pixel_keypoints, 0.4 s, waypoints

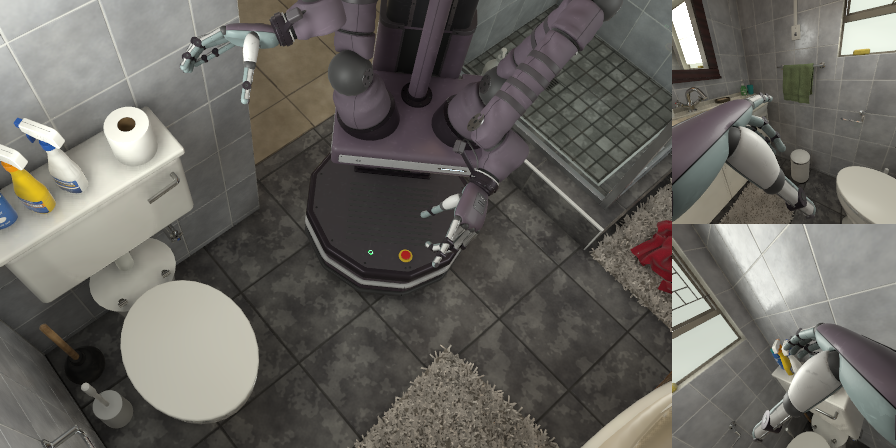R -229 -272 1241, -50 87 -1, -86 -50 7, 114, tips 15 -24 137, 21 109 141, 4 109 141, -13 110 136, -28 111 118. L 199 22 1419, -68 53 51, 4 -67 74, 114, tips 15 25 137, 27 -159 110, 4 -62 141, -13 -62 136, -28 -65 121. Camera 2273, 5 -46 -89

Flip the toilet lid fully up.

R398189492385296503337232515 L594522547565547549555595543t500500500i500500500m500500500l500500500
